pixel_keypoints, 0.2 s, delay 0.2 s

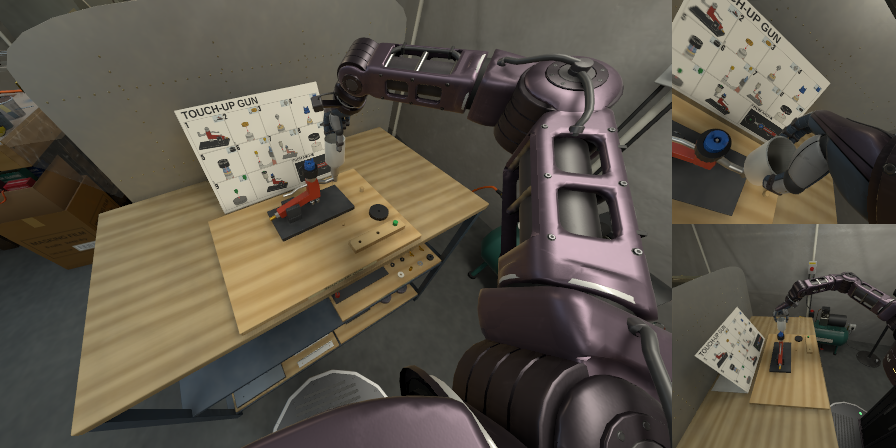R -4 -207 558, 1 64 77, -35 -72 60, 46, tips 12 9 105, 20 67 105, 5 68 105, -8 34 52, -17 33 48. Base. Camera 1380, 0 -64 -77

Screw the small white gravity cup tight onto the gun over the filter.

R497295499492383508502369490t501511499i499493499m500491499r499500497l500500497 B500500500
